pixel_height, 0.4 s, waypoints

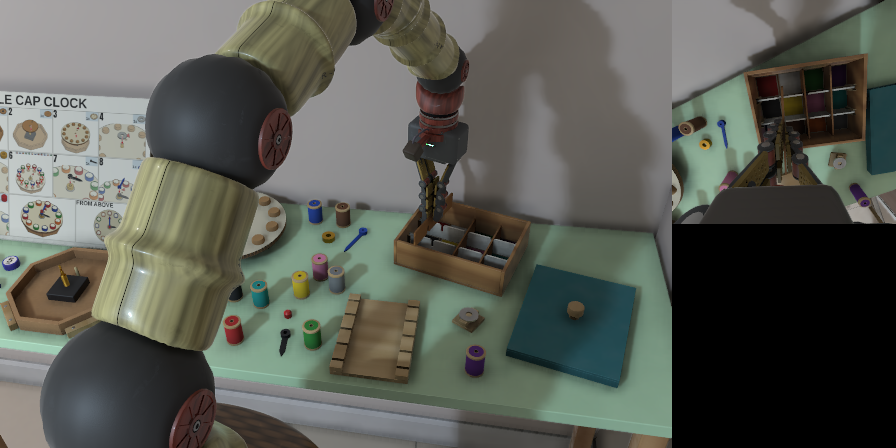R 139 736 992, -1 100 -1, 82 0 -57, 2. Base. Camera 843, -3 61 79, 100 5 0

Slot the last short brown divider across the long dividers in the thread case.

R438203105501489499498
